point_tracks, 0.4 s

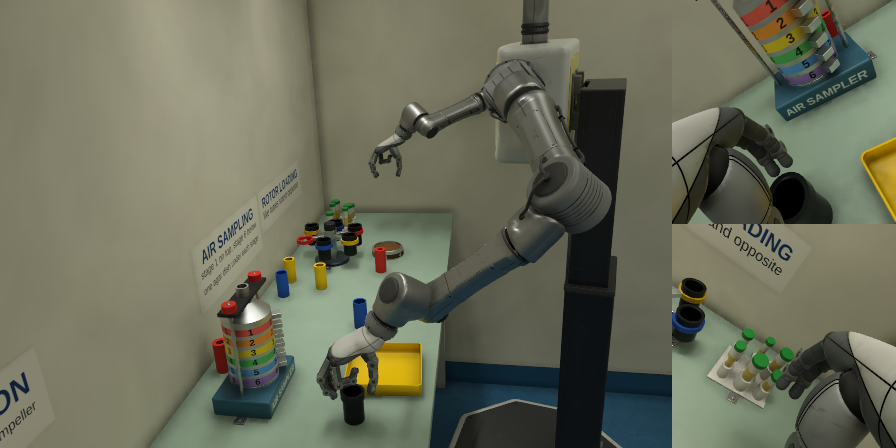R 187 -186 2083, 8 94 33, -95 -2 31, 64, tips 12 11 134, 26 91 136, 7 91 136, -11 43 71. L 32 330 1141, 8 94 33, 100 -8 1, 59, tips 12 -13 134, 26 -88 135, 7 -88 136, -11 -43 71. Base. Camera 1589, -8 -94 -33
0: (384.2, 139.9, 2.043)
1: (397.3, 172.2, 2.070)
2: (374.9, 172.3, 2.096)
3: (0.012, 0.011, 0.134)
4: (0.026, 0.091, 0.136)
5: (0.007, 0.091, 0.136)
6: (-0.011, 0.043, 0.071)
10: (346.5, 334.8, 1.101)
11: (370.2, 385.3, 1.142)
12: (331.2, 388.7, 1.141)
13: (0.012, -0.013, 0.134)
14: (0.026, -0.088, 0.135)
15: (0.007, -0.088, 0.136)
16: (-0.011, -0.043, 0.071)
base: (0.000, 0.000, 0.000)

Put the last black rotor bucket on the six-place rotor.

0: (384.3, 139.9, 2.044)
1: (397.3, 172.2, 2.070)
2: (375.0, 172.3, 2.096)
4: (0.026, 0.090, 0.136)
10: (347.1, 336.8, 1.102)
11: (363.4, 387.8, 1.142)
12: (338.6, 389.9, 1.142)
13: (0.013, -0.021, 0.133)
14: (0.025, -0.080, 0.135)
15: (0.007, -0.080, 0.135)
